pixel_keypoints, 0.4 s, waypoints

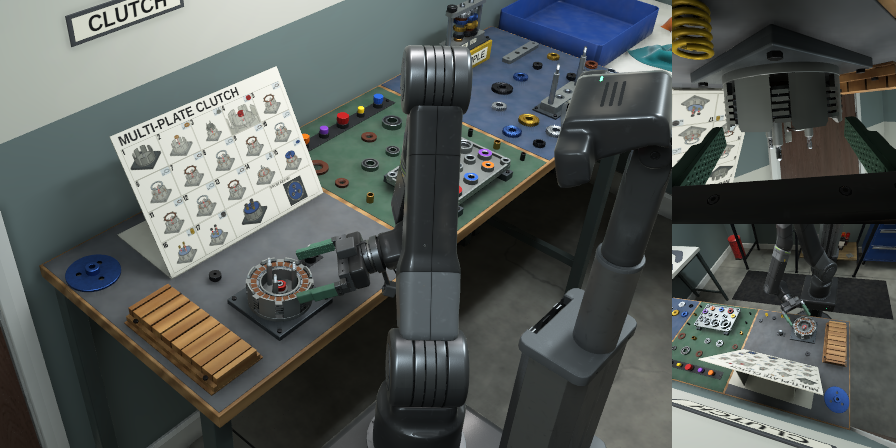R -61 95 1510, -95 27 16, 5 62 -78, 110. Base. Camera 1945, 2 -79 -62

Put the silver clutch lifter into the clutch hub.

R526512495460513486474590495 B500500500
